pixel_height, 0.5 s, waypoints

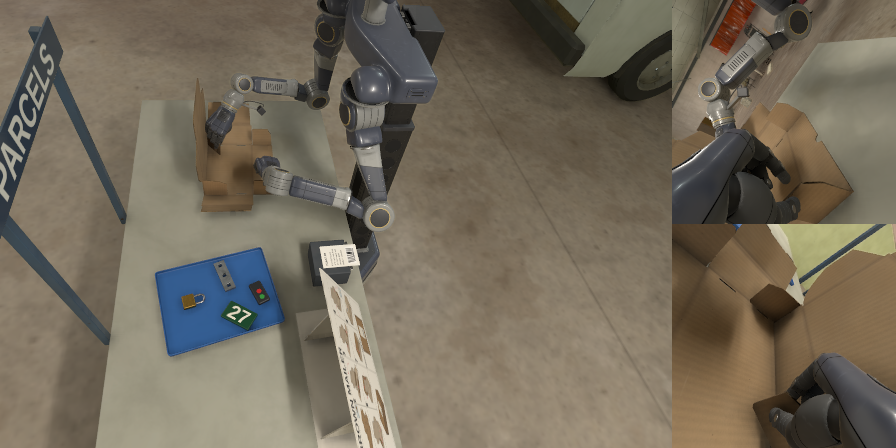R -280 1075 1093, -31 95 -7, -25 -15 -96, 0, tips 20 44 122, 16 54 126, 6 45 63, -10 43 56, -22 42 51. L -85 1029 911, -29 93 22, 6 25 -97, 6, tips 15 -32 124, 15 -63 125, 6 -43 74, -10 -40 66, -22 -39 60. Base. Camera 1117, 12 80 58, 99 -15 0

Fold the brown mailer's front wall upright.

R217148023502499497500t501531483i508464478m500499501r500500500l500500501 L264181070500500500494t500493500i501508500m500500500l500500500 B500500500
